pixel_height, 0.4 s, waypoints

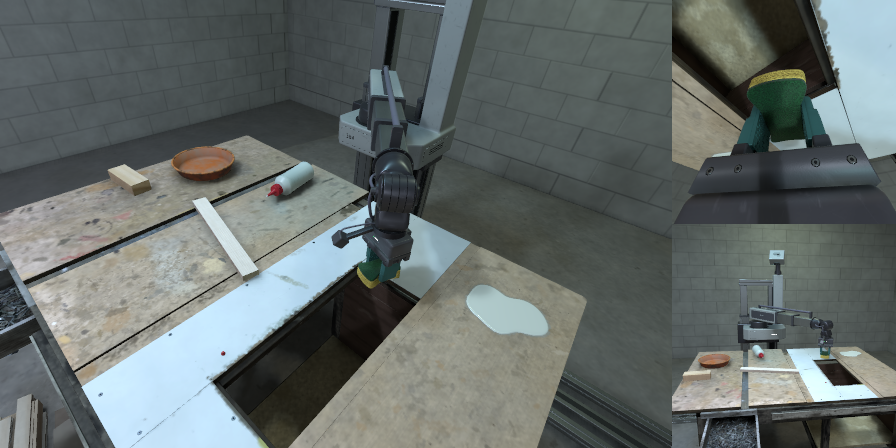R 126 498 518, -1 100 0, -47 -1 88, 39. Camera 552, 4 60 80, 100 -6 0

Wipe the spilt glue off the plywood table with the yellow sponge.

R432274054500474499499
